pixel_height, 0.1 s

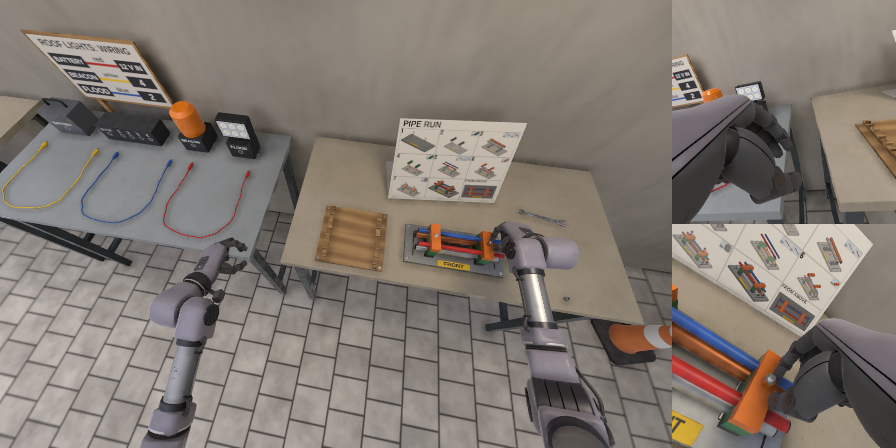R 516 755 315, 0 100 0, 20 0 98, 7, tips 15 30 125, 22 62 126, 5 43 74, -11 40 66, -27 38 60. L -274 700 252, 41 84 34, 15 31 -94, 26, tips 15 -26 124, 22 -67 125, 5 -68 125, -11 -40 66, -27 -37 60. Base. Head 0 63. Camera 853, 0 89 45, 100 0 0

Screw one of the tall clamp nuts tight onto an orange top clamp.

R495242098500486500499t500499500i500499500m500500499r500500500l500500500 L241255153t500500500i500500500m500500500r500500499l500500500 B500500500
